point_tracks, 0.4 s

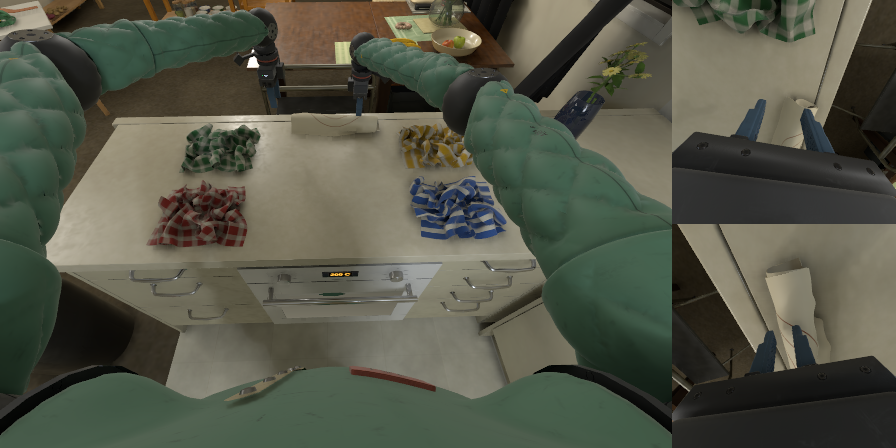R 87 -428 1028, 0 57 82, -8 82 -57, 24. L -205 -423 926, 0 56 83, 7 -82 56, 50. Base. Head 0 55. Camera 1584, 0 -57 -82
0: (360.4, 76.5, 0.930)
1: (358.3, 105.5, 1.041)
2: (357.9, 112.3, 1.016)
10: (267.0, 60.6, 0.827)
11: (276.4, 92.2, 0.945)
12: (272.4, 104.0, 0.906)
base: (0.000, 0.000, 0.000)
head: (-0.002, 0.959)

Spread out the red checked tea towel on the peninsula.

0: (362.9, 68.9, 0.900)
1: (360.1, 98.9, 1.013)
2: (359.9, 107.2, 0.983)
10: (267.1, 60.6, 0.827)
11: (276.4, 92.3, 0.946)
12: (272.4, 104.0, 0.906)
